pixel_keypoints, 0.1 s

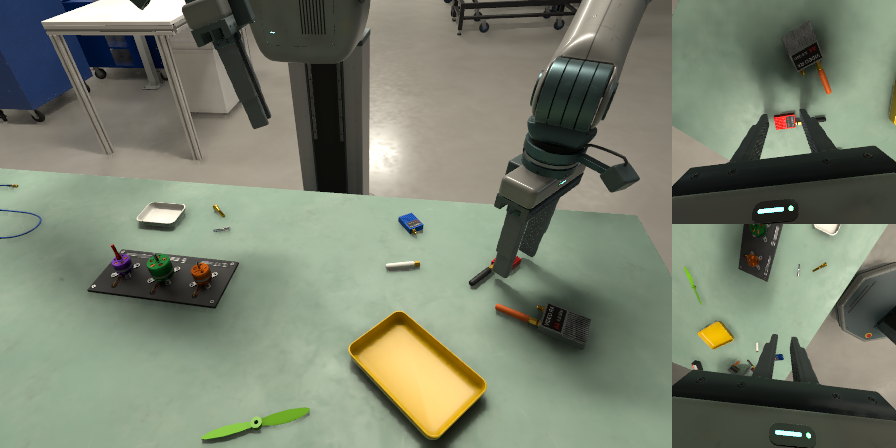R -116 -165 623, 30 81 51, -2 -52 85, 24. L 276 51 628, 4 76 65, -79 42 -45, 58. Camera 481, -5 -77 -64

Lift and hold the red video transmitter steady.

R397226505429353501440337495 L697465513661573512690539511
